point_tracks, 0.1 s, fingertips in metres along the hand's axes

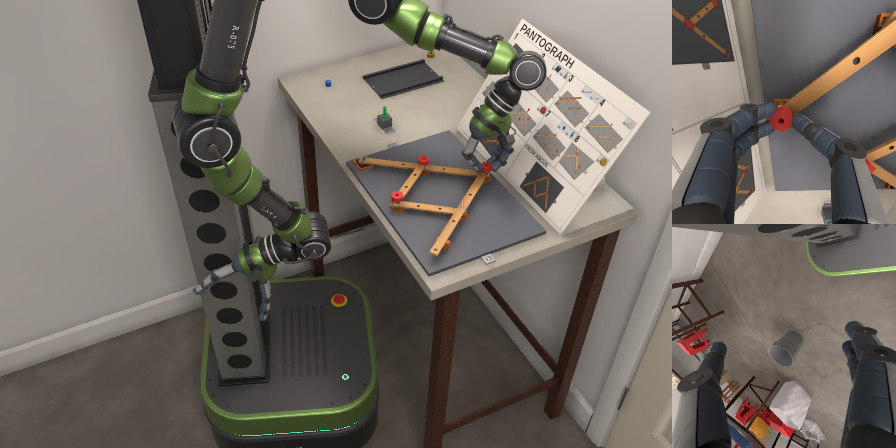R -219 161 1519, -48 73 49, 87 36 33, 126, tips 0 -75 146, 12 74 147, -12 74 147. L 333 -133 1600, 5 73 68, -96 22 -17, 15, tips 0 16 145, 12 -17 146, -12 -17 147. Base. Camera 1869, -4 -73 -69
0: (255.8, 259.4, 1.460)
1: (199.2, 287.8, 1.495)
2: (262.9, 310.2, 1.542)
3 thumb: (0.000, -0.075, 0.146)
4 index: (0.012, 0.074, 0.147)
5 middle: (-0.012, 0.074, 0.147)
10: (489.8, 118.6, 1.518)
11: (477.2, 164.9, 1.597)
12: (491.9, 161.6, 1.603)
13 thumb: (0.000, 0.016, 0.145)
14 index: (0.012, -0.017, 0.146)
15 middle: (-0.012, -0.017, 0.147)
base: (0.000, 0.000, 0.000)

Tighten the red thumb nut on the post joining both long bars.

0: (255.8, 259.5, 1.460)
1: (199.2, 287.9, 1.495)
2: (262.8, 310.3, 1.542)
10: (490.4, 118.5, 1.519)
11: (479.7, 162.3, 1.604)
12: (489.1, 163.7, 1.599)
13 thumb: (0.000, 0.006, 0.141)
14 index: (0.012, -0.009, 0.144)
15 middle: (-0.012, -0.009, 0.144)
